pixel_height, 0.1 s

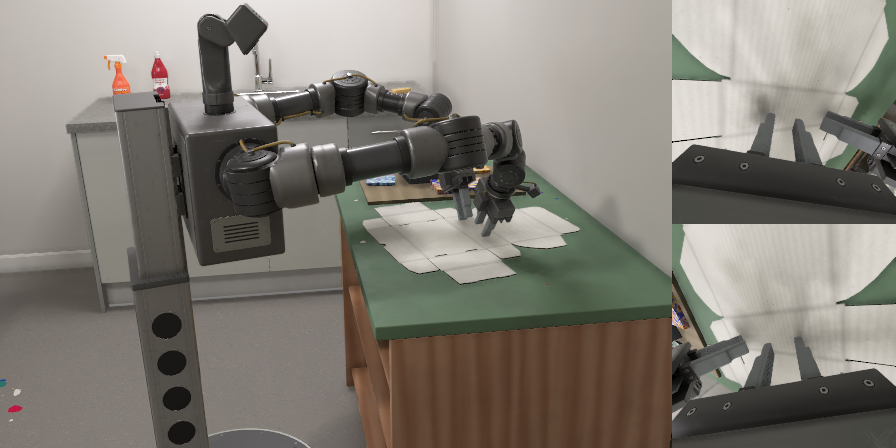R 337 618 1596, -15 86 48, 26 50 -82, 30. L 308 619 1686, 15 86 -48, 26 -50 -82, 26. Base. Camera 652, -1 35 94, 100 4 0

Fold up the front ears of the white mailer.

R487215067484500495506 L460198067516500504510
